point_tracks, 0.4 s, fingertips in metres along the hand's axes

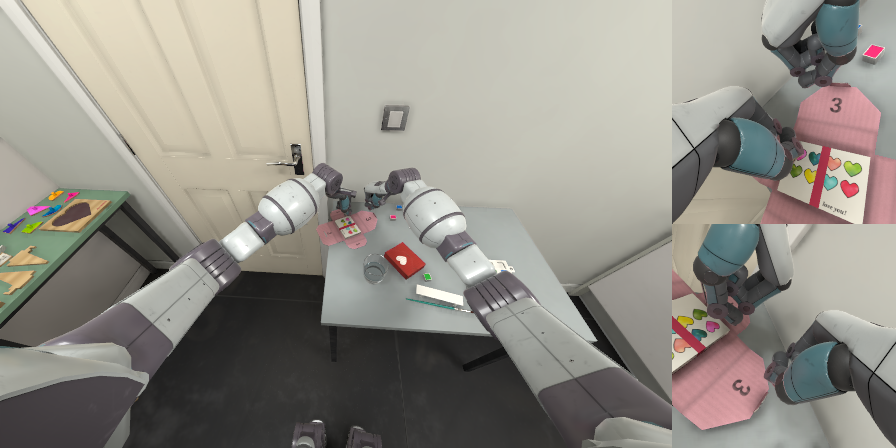R 170 -76 995, 11 59 80, -59 -61 53, 0, tips 47 78 127, 30 53 79, 7 50 80. L 28 -37 974, -2 80 60, -38 55 -74, 0, tips 47 -78 127, 29 -54 79, 8 -50 80. Base. Camera 1539, 0 -66 -75
0: (374.2, 186.5, 0.899)
1: (374.8, 207.2, 0.990)
2: (371.8, 204.7, 1.001)
3 thumb: (0.047, 0.078, 0.127)
4 index: (0.030, 0.053, 0.079)
5 middle: (0.007, 0.050, 0.080)
10: (342.7, 190.2, 0.902)
11: (340.6, 215.8, 0.967)
12: (342.3, 213.4, 0.982)
13 thumb: (0.047, -0.078, 0.127)
14 index: (0.029, -0.054, 0.079)
15 middle: (0.008, -0.050, 0.080)
base: (0.000, 0.000, 0.000)

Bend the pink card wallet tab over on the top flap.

0: (368.4, 191.7, 0.920)
1: (369.6, 211.6, 1.011)
2: (366.7, 209.0, 1.021)
3 thumb: (0.046, 0.080, 0.126)
4 index: (0.030, 0.053, 0.080)
10: (332.1, 191.3, 0.900)
11: (330.2, 215.2, 0.975)
12: (332.9, 212.8, 0.987)
13 thumb: (0.046, -0.080, 0.126)
14 index: (0.030, -0.052, 0.080)
